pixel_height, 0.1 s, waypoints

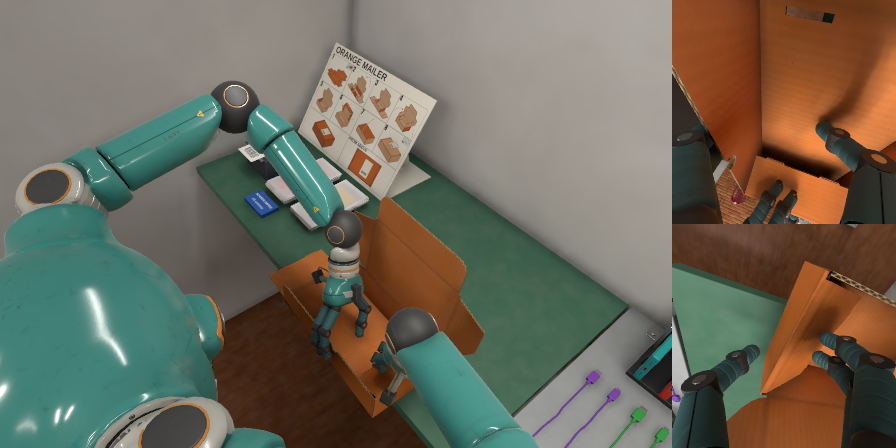R 149 771 399, 13 96 24, -86 -1 51, 62, tips 0 -36 146, 12 47 148, -12 40 148. L 34 809 494, 3 90 -43, 74 27 61, 80, tips 0 44 144, 12 -53 147, -12 -54 146. Base. Camera 840, 2 70 71, 100 -2 0

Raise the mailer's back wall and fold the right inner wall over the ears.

R406376065492511500485t500509498i500487498m500492498 L341341021498501503505t500506501i500500500m500501500 B500500500
